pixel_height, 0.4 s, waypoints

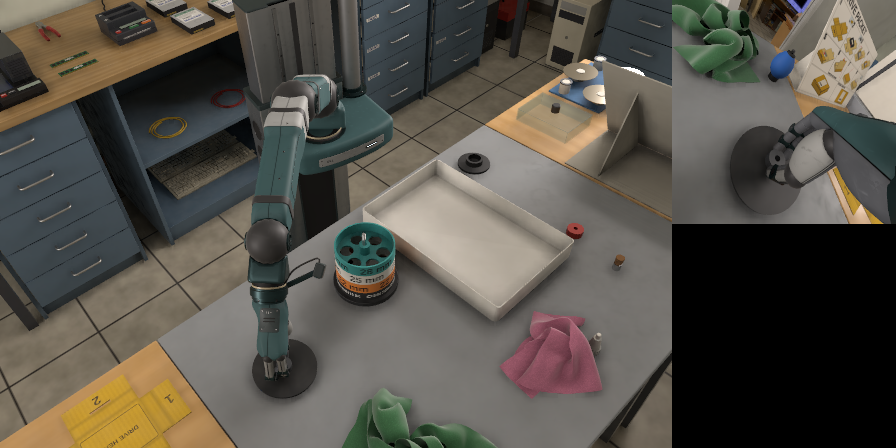R -157 902 539, 0 100 0, -9 0 -100, 19, tips 14 24 125, 21 60 126, 4 58 125. Base. Camera 930, -5 71 70, 100 7 0

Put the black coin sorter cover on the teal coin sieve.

R287310146500497500485t502515497i499489496m500496498 B500500500
